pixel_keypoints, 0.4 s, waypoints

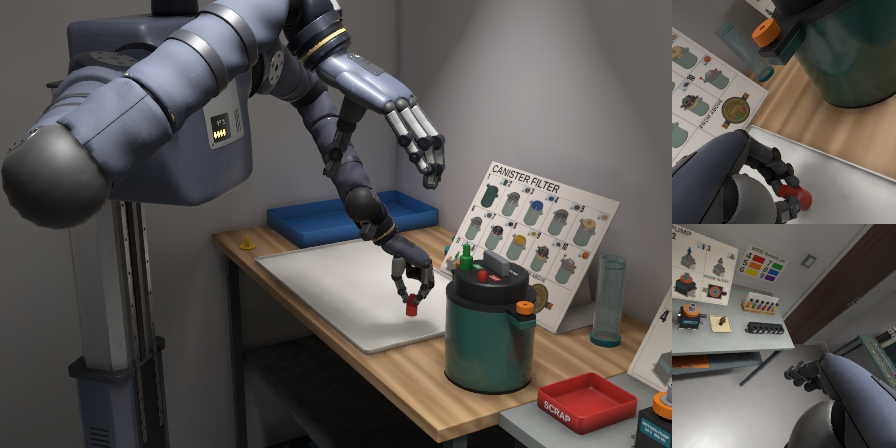R 51 -59 889, 1 95 31, 95 8 -29, 96, tips 15 -12 123, 21 106 124, 4 106 125, -13 107 122, -28 104 102. L 158 153 1663, 1 95 31, -99 -2 11, 5, tips 15 -36 124, 24 -57 125, 6 -57 125, -10 -40 60, -21 -39 55. Base. Camera 1578, -1 -95 -31

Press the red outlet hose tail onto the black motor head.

R545257500 L582471470576554472585556471t501490497i499506498m500505498r500499497l500499498 B500500500
